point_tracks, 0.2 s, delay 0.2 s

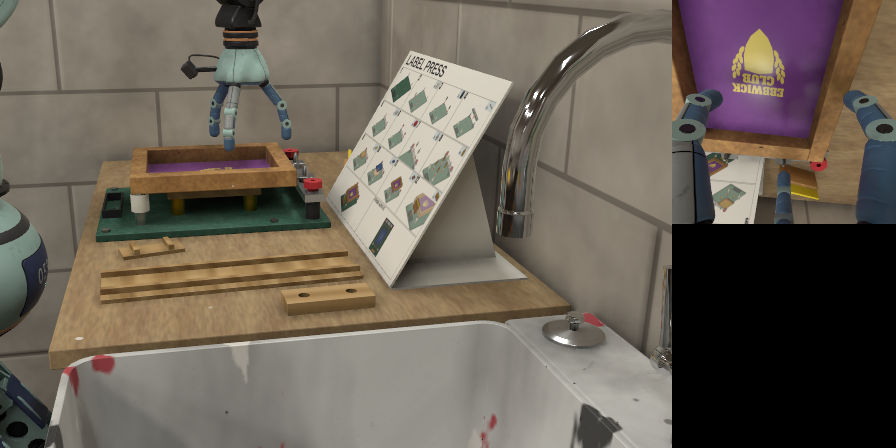R -162 -156 1371, 0 96 29, 19 -28 94, 138, tips 0 -78 146, 66 38 147, -66 38 147. Base. Camera 391, 1 -95 -30
0: (240.5, 64.0, 1.336)
1: (228.4, 142.1, 1.297)
2: (255.5, 126.1, 1.445)
3: (0.000, -0.078, 0.146)
4: (0.066, 0.038, 0.147)
5: (-0.066, 0.038, 0.147)
base: (0.000, 0.000, 0.000)

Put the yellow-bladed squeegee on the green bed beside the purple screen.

0: (260.2, 60.8, 1.351)
1: (243.4, 135.9, 1.329)
2: (279.4, 124.1, 1.443)
3: (0.000, -0.067, 0.147)
4: (0.051, 0.029, 0.147)
5: (-0.050, 0.029, 0.147)
